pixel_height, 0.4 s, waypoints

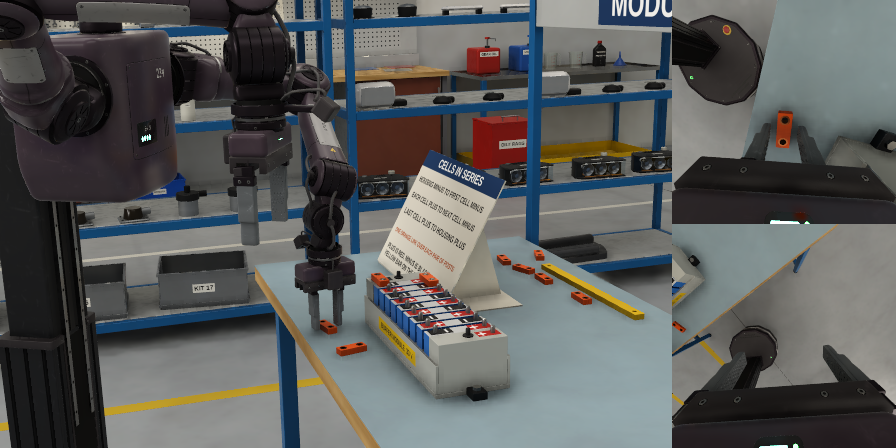R -98 273 1111, 0 100 0, -23 0 -97, 110. L -39 619 1695, 0 100 0, 89 0 46, 38. Base. Camera 638, -1 24 97, 100 3 0

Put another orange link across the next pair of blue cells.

R264222365 L326323013500500500500 B500500500
